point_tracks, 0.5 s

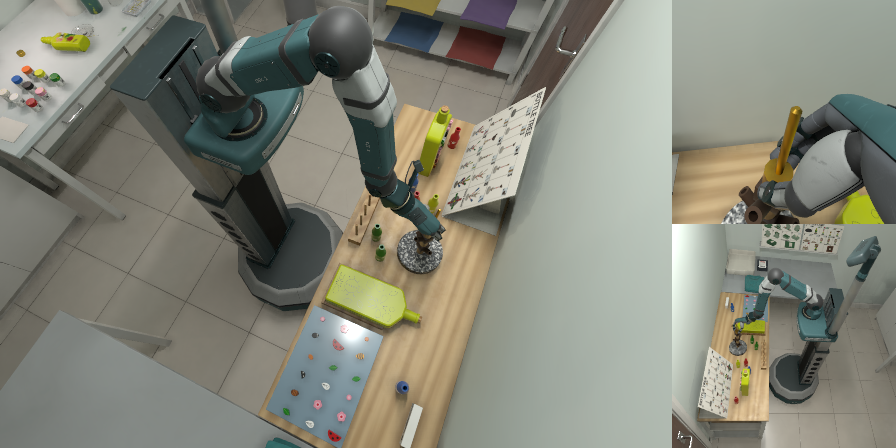R 268 -4 978, 45 8 89, 51 79 -33, 21, tips 15 29 124, 21 64 125, 4 65 125. Base. Camera 1163, -6 -40 -91
0: (422.6, 217.5, 0.871)
1: (428.4, 215.9, 0.984)
2: (437.3, 227.6, 0.971)
3: (0.015, 0.029, 0.124)
4: (0.021, 0.064, 0.125)
5: (0.004, 0.065, 0.125)
base: (0.000, 0.000, 0.000)

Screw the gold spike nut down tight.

0: (412.2, 220.0, 0.883)
1: (429.8, 218.1, 0.982)
2: (434.4, 226.0, 0.973)
3: (0.017, 0.042, 0.120)
4: (0.020, 0.058, 0.123)
5: (0.004, 0.060, 0.124)
base: (0.000, 0.000, -0.001)
